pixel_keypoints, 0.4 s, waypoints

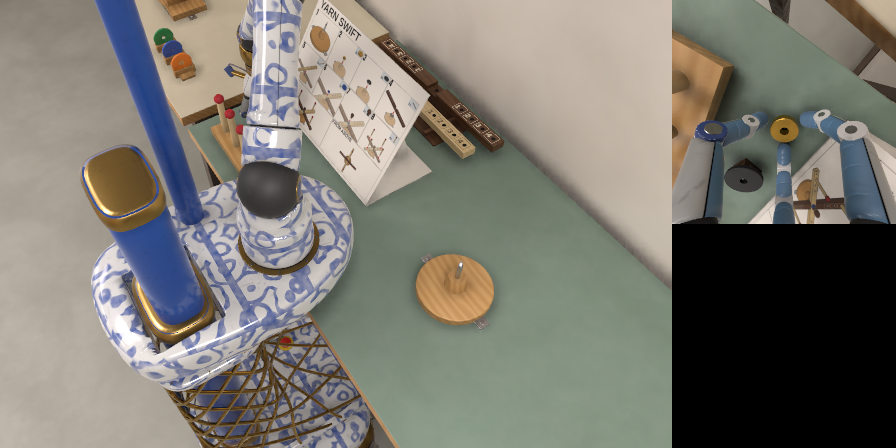R -181 -275 1547, 1 59 81, 84 -44 31, 43, tips 0 -29 146, 26 15 147, -26 15 146. Base. Camera 1103, -2 -59 -81

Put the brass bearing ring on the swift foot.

R424286501420346502438334500t500504500i495498500m504498500 B500500500
